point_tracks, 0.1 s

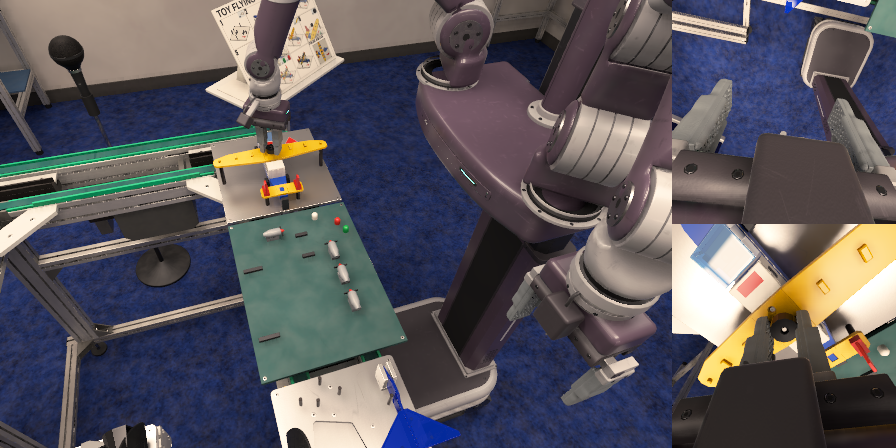R -158 -187 1036, -3 66 75, 97 19 -12, 25. L 241 142 486, -3 66 75, -32 -72 62, 94. Base. Camera 1685, 3 -66 -75
0: (265.2, 102.8, 0.945)
1: (261.0, 144.3, 1.038)
2: (278.7, 147.4, 1.033)
10: (599.1, 291.4, 0.396)
11: (517.7, 306.3, 0.522)
12: (580.6, 397.1, 0.451)
base: (0.000, 0.000, 0.000)

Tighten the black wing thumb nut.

0: (265.4, 103.1, 0.946)
1: (264.0, 142.3, 1.045)
2: (275.5, 149.6, 1.029)
10: (599.1, 291.1, 0.396)
11: (517.7, 306.2, 0.522)
12: (580.6, 396.9, 0.451)
